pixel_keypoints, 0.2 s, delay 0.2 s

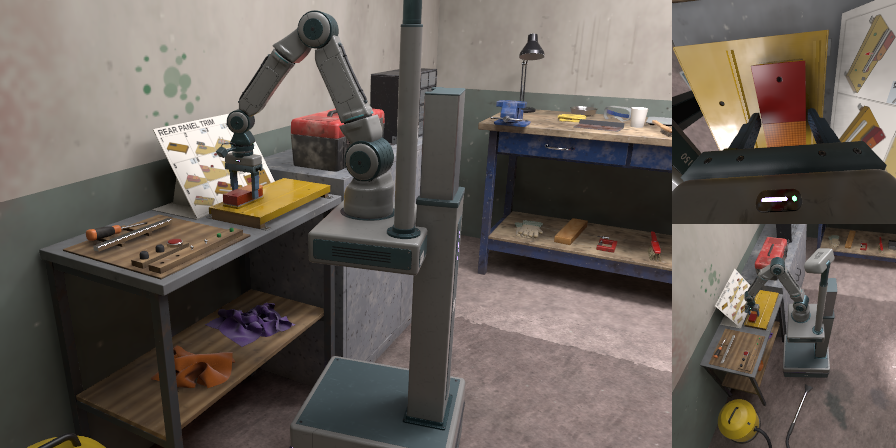R -283 -97 1841, 1 95 33, -86 -16 48, 68. Base. Camera 1433, 0 -94 -33

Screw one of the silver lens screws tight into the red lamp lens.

R406382490420442490395436492 B500500500
